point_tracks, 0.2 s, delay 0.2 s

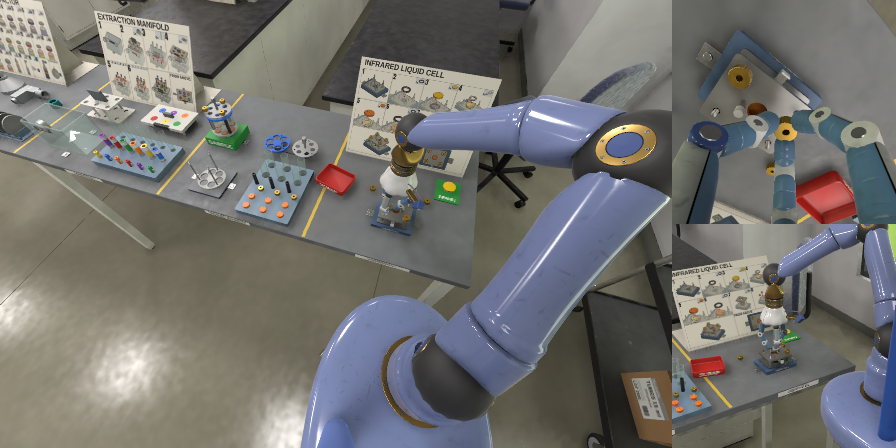R 155 -51 754, -1 53 85, -99 -13 7, 13, tips 0 -13 146, 13 8 146, -13 8 147. Base. Camera 703, 0 -53 -85
0: (399.0, 175.6, 0.652)
1: (395.9, 205.4, 0.752)
2: (384.0, 204.0, 0.755)
3: (0.000, -0.013, 0.146)
4: (0.013, 0.008, 0.146)
5: (-0.013, 0.008, 0.147)
base: (0.000, 0.000, 0.000)

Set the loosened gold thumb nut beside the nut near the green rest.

0: (420.7, 172.7, 0.652)
1: (411.3, 204.8, 0.749)
2: (406.3, 200.1, 0.758)
3: (0.000, -0.003, 0.141)
4: (-0.001, 0.000, 0.138)
5: (0.000, 0.001, 0.140)
